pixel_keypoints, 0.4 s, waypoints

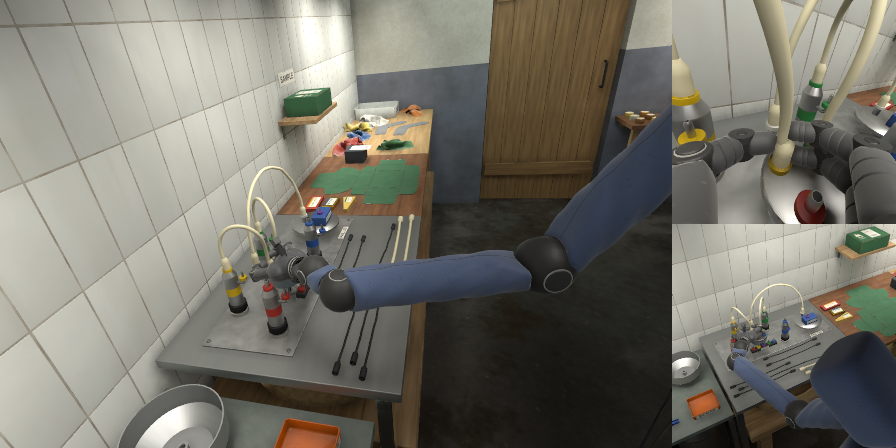R -198 107 1070, -56 -1 83, 73 -48 49, 8, tips 0 -18 158, 15 9 157, -15 17 161. Base. Camera 701, -12 -88 -47

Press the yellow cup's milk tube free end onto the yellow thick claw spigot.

R453570508431565510436560505t500518489i500489495m500481490 B500500500
